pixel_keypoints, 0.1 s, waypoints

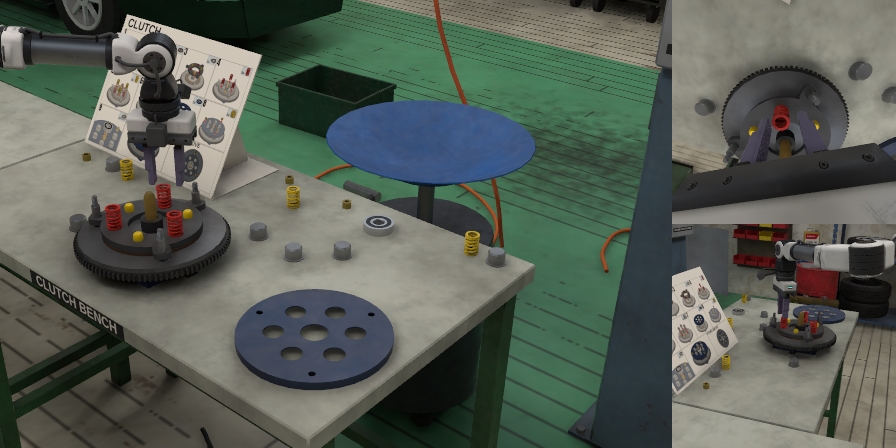R -302 -83 1600, -1 88 48, 100 5 -6, 38. Base. Camera 820, 1 -88 -48

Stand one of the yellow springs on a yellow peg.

R393314538380405536414406536 B500500500
